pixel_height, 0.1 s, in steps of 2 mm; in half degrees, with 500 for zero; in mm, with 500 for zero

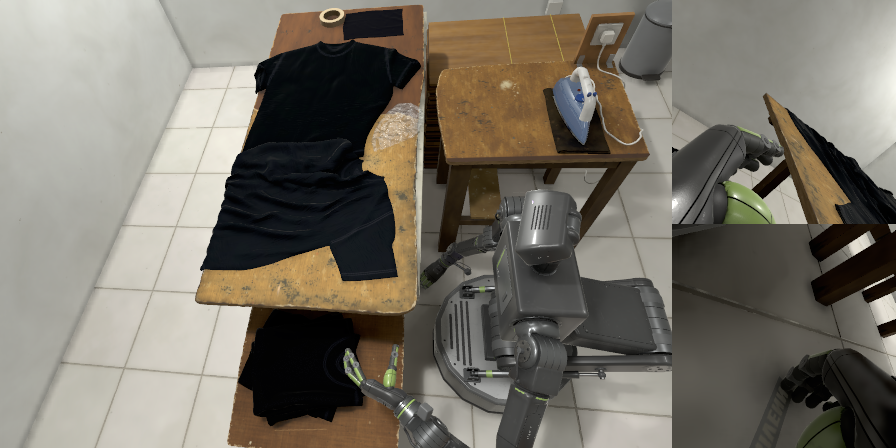R 213 1873 851, -20 96 18, -73 -2 -68, 76, tips 14 0 124, 21 93 125, 4 89 125, -12 90 122, -26 87 110. L -48 1033 286, -10 8 99, 99 9 9, 96, tips 15 12 123, 21 -106 124, 4 -106 125, -13 -107 122, -28 -104 102. Camera 1888, -11 83 54, 99 13 0

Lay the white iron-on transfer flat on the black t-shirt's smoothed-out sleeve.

R430279007500500500486t501514501i500492501m500497500r500496500l499501500 L371351427500500500500
